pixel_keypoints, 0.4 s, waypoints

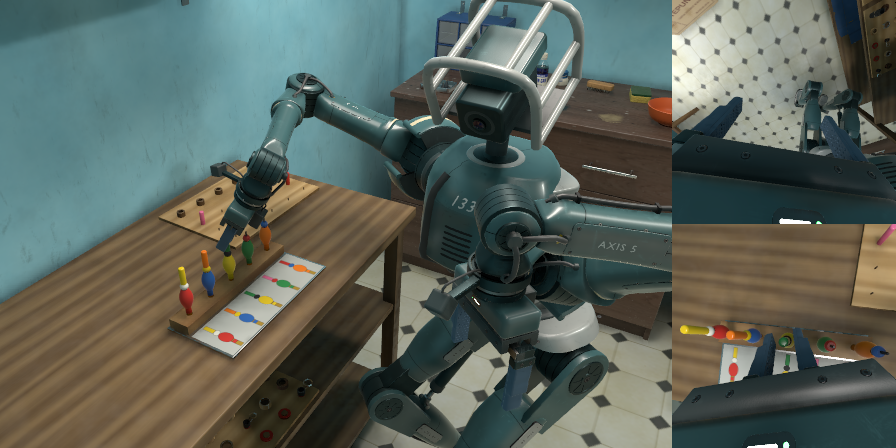R -231 34 1256, -48 68 55, 22 -52 83, 26. L 183 173 739, 1 85 53, -33 -50 80, 110. Base. Camera 822, -2 -85 -53

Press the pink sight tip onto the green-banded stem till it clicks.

R419439488392510488400492489 L658592500 B500500500
